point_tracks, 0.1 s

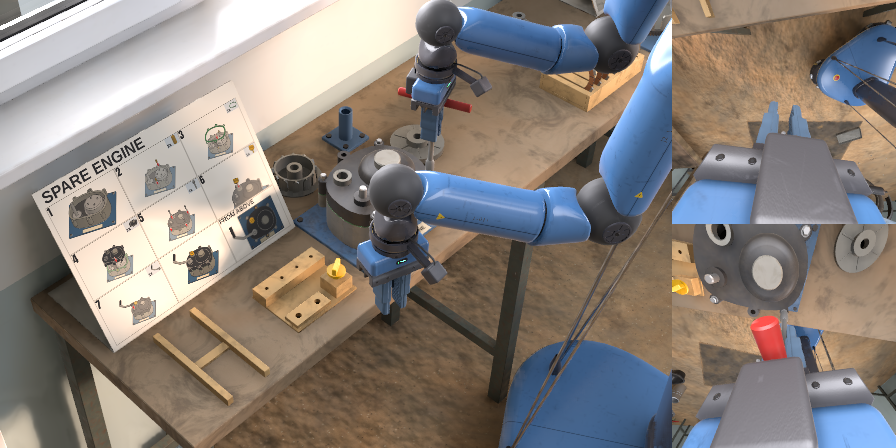R 167 -163 1882, 0 72 69, 40 -64 66, 10. L 83 115 1628, 0 72 69, 88 -33 33, 19. Base. Camera 1402, 0 -72 -70
0: (434.1, 73.9, 1.798)
1: (427.2, 134.7, 1.872)
2: (432.8, 124.9, 1.891)
10: (392.4, 243.1, 1.545)
11: (400.8, 294.6, 1.634)
12: (378.7, 303.5, 1.621)
base: (0.000, 0.000, 0.000)

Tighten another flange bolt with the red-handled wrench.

0: (434.0, 74.0, 1.797)
1: (430.8, 133.4, 1.873)
2: (429.1, 126.2, 1.888)
10: (392.5, 243.0, 1.545)
11: (400.8, 294.5, 1.634)
12: (378.8, 303.4, 1.621)
